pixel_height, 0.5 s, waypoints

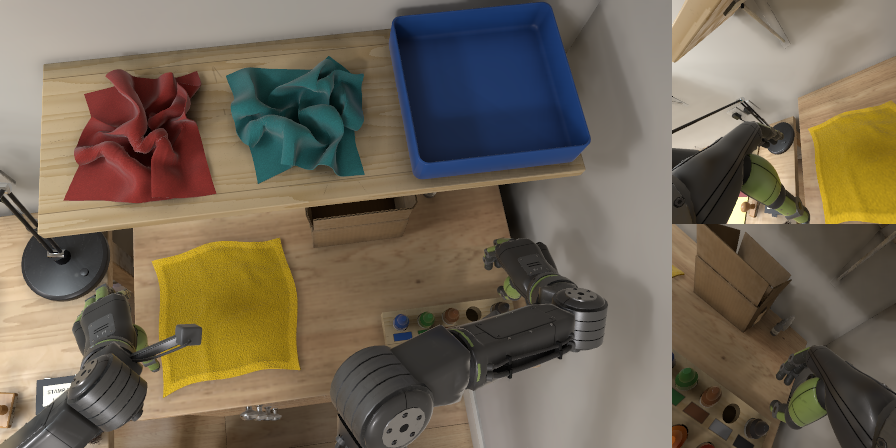R 280 939 227, -1 100 1, -22 -2 98, 29, tips 15 25 124, 24 69 125, 7 69 125, -10 40 66, -22 39 59. L -282 867 129, 0 100 0, 50 0 -87, 96, tips 15 12 123, 21 -106 124, 4 -106 125, -13 -107 122, -28 -104 102. Base. Camera 1044, 1 95 32, 100 -1 0

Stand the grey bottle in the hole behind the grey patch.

R454180077498483499501t500500500i500500500m500500500r500500500l501500499 L136328177 B500500500
